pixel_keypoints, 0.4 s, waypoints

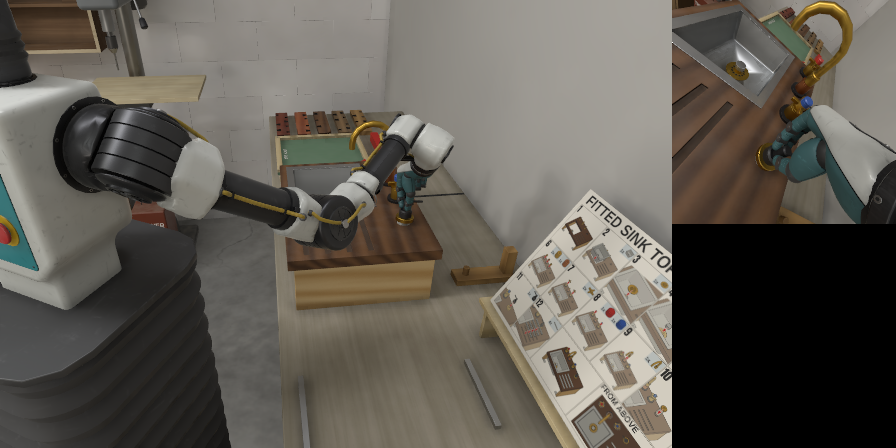R 173 -50 1175, 1 85 53, -15 -52 84, 6, tips 14 33 124, 24 52 125, 6 56 124, -10 43 56, -22 42 51. Base. Camera 786, 1 -84 -54

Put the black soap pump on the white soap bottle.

R570410502568477507566472501t503518494i497490496m499493496r500500500l500500500 B500500500
